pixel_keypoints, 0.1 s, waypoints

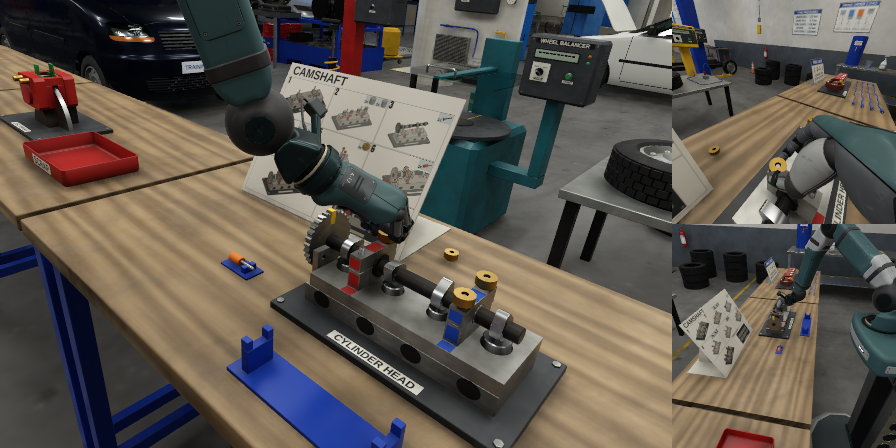R 69 11 660, 23 51 83, 87 27 -41, 8, tips 15 32 123, 15 64 125, 7 45 63. Base. Camera 1279, 7 -89 -45

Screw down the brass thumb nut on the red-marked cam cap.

R534435498542509495555515500t498499500i500501500m500500500 B500500500
